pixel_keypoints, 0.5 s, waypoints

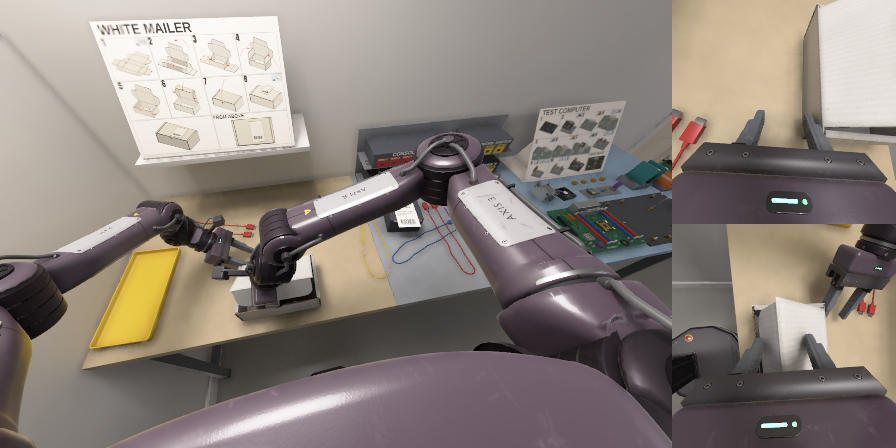R -206 164 580, -44 42 80, -17 -91 38, 60. L -286 110 731, 68 44 59, 18 68 -71, 55. Base. Camera 687, 0 -62 -78

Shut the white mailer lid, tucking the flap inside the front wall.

R430577511422614514421572507 L375527501411564496413534505 B500499500
